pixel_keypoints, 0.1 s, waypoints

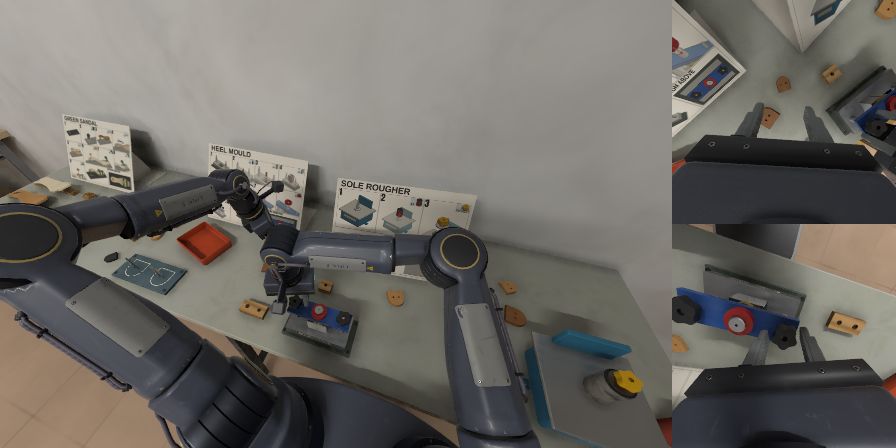R -106 201 631, 0 70 71, -100 3 -3, 44. L -172 35 716, 31 55 77, 45 63 -63, 58. Base. Camera 710, 0 -71 -71

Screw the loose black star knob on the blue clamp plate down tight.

R452576500469603522449625478 L418480500445530500438504500 B500500500
